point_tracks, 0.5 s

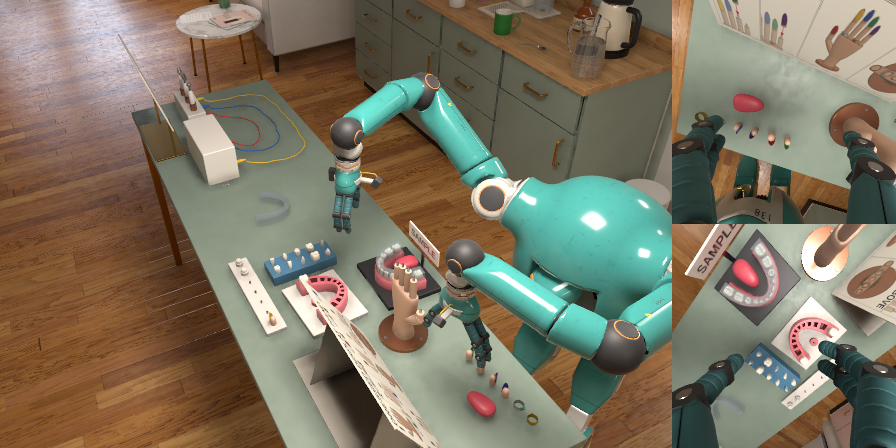R 33 -21 1551, 4 77 63, -31 61 -73, 82, tips 0 -54 146, 12 45 147, -12 45 147. L 254 246 1344, 4 77 63, -70 -43 57, 126, tips 0 75 145, 12 -74 147, -12 -74 147. Base. Camera 2039, -4 -77 -63
0: (346.9, 174.5, 1.475)
1: (354.2, 202.4, 1.589)
2: (342.0, 227.5, 1.514)
3: (0.000, -0.054, 0.146)
4: (0.012, 0.045, 0.147)
5: (-0.012, 0.045, 0.147)
10: (458.8, 299.0, 1.268)
11: (427.2, 320.8, 1.386)
12: (482.9, 357.2, 1.302)
13: (0.000, 0.075, 0.145)
14: (0.012, -0.074, 0.147)
15: (-0.012, -0.074, 0.147)
base: (0.000, 0.000, 0.000)

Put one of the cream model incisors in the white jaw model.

0: (323.9, 188.5, 1.526)
1: (338.9, 224.4, 1.607)
2: (313.5, 229.0, 1.597)
3: (0.000, -0.038, 0.146)
4: (0.012, 0.023, 0.147)
5: (-0.012, 0.023, 0.147)
10: (458.8, 299.1, 1.268)
11: (427.2, 320.9, 1.386)
12: (483.0, 357.2, 1.303)
